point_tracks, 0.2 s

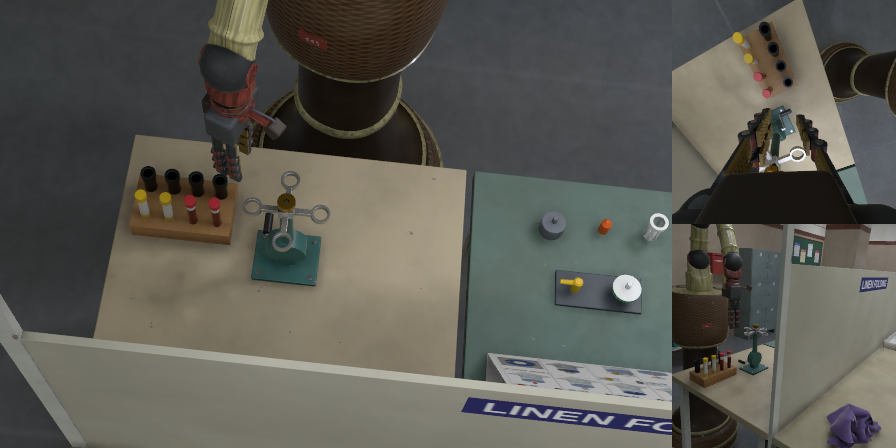R -167 -113 1887, -3 43 90, 47 -79 40, 40. Camera 1908, 4 -43 -90
0: (232.4, 119.2, 1.778)
1: (227.0, 169.7, 1.875)
2: (245.0, 142.4, 1.898)

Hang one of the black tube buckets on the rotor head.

0: (220.1, 119.8, 1.822)
1: (217.6, 169.8, 1.918)
2: (229.9, 140.8, 1.943)
